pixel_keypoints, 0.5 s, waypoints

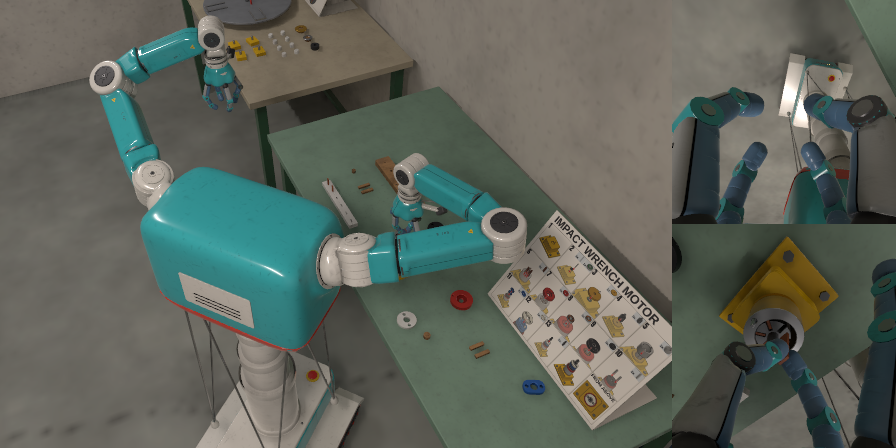R 188 16 1610, 2 68 73, -92 30 -26, 0, tips 0 -5 123, 79 0 121, 0 6 123, -77 0 122. L -314 -343 1691, 3 68 73, 87 -38 32, 43, tips 0 28 123, 28 0 123, 0 -28 123, -29 0 123. Base. Camera 1329, -2 -68 -73

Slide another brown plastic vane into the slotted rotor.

R572464505572510505565513505t500509494i500500500m500488493r500500500 L382262500400312501376324499t500500500i500500500m500500500r499500500 B500500499
